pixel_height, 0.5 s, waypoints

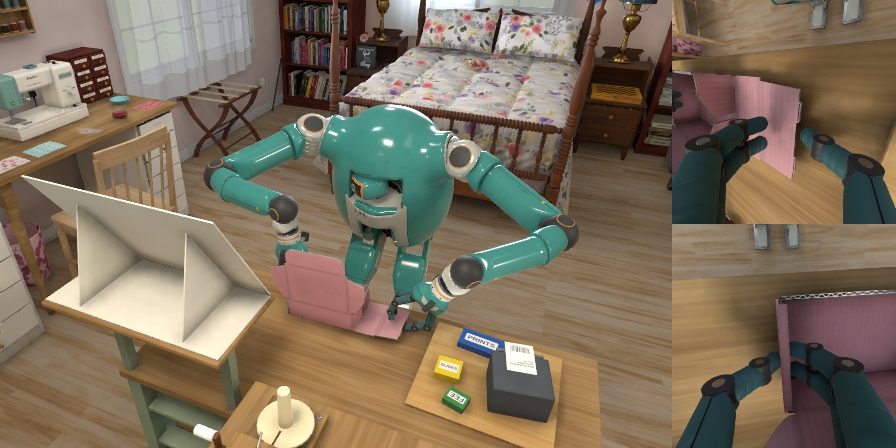R -96 834 1039, 12 99 -5, 90 -13 -41, 4, tips 0 -10 144, 12 11 146, -12 11 146. L 173 849 926, -52 82 23, 75 57 -33, 34, tips 0 26 146, 12 -25 147, -12 -25 147. Base. Camera 884, 0 52 85, 100 -1 0

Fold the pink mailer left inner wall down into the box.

R297286047500500500496t500520490i500483493m500485493 L391316036t500501500i500500500m500500500 B500500500
